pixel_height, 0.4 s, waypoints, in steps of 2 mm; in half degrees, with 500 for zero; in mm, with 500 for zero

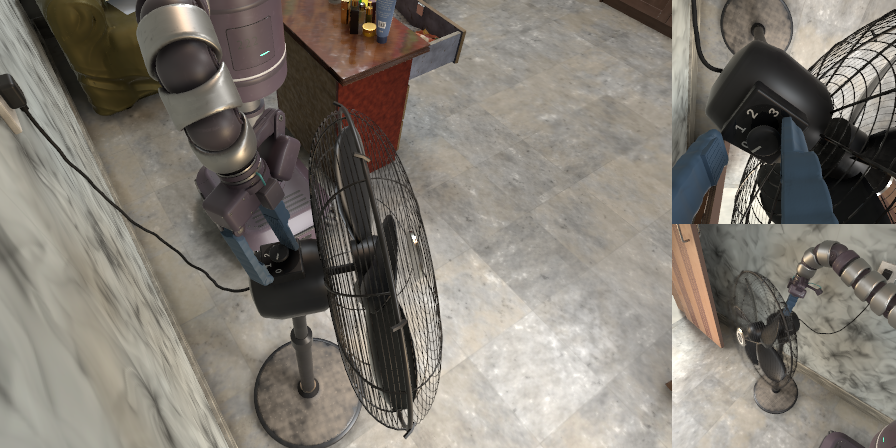R -77 640 411, 26 97 -3, 52 -11 85, 60. Camera 1540, 1 81 58, 100 -1 0

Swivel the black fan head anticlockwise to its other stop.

R281237452494464506523
